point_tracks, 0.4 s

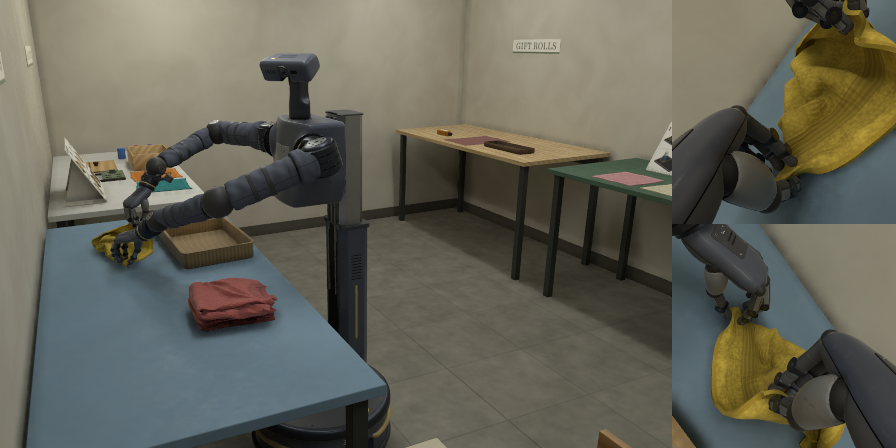R -711 5 2133, 2 95 30, -64 24 -73, 0, tips 15 38 125, 22 51 126, 3 49 126, -12 47 122, -28 48 109. L -713 118 2016, -27 88 38, 89 38 -25, 11, tips 15 -32 125, 21 -56 126, 4 -61 125, -12 -59 122, -28 -61 109. Base. Camera 724, -1 -96 -30
0: (134.7, 192.1, 2.098)
1: (141.1, 223.6, 2.140)
2: (136.3, 224.9, 2.126)
3: (0.015, 0.038, 0.125)
4: (0.022, 0.051, 0.126)
5: (0.003, 0.049, 0.126)
6: (-0.012, 0.047, 0.122)
7: (-0.028, 0.048, 0.109)
10: (131.4, 226.7, 1.970)
11: (130.3, 259.4, 2.012)
12: (123.0, 255.8, 2.020)
13: (0.015, -0.032, 0.125)
14: (0.021, -0.056, 0.126)
15: (0.004, -0.061, 0.125)
16: (-0.012, -0.059, 0.122)
17: (-0.028, -0.061, 0.109)
base: (0.000, 0.000, 0.000)

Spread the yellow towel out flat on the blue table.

3: (0.020, 0.078, 0.102)
4: (0.019, 0.028, 0.114)
5: (0.005, 0.036, 0.119)
6: (-0.012, 0.048, 0.122)
10: (131.3, 226.8, 1.970)
11: (129.0, 258.8, 2.013)
12: (124.3, 256.5, 2.019)
13: (0.015, -0.042, 0.125)
14: (0.021, -0.047, 0.125)
15: (0.004, -0.053, 0.125)
16: (-0.012, -0.051, 0.122)
17: (-0.028, -0.052, 0.109)
